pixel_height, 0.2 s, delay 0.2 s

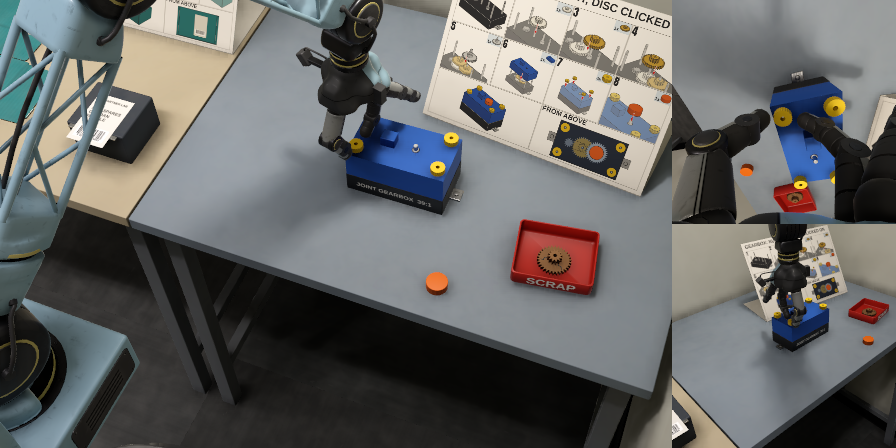R -42 1169 1041, 0 100 0, 63 0 78, 33, tips 0 -30 176, 30 125 157, 0 27 178, -30 125 157. Base. Camera 1291, -5 80 59, 100 6 0

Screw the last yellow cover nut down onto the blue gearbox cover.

R354137118501407500499t500500500i500501499m500500500r500500500 B500500500
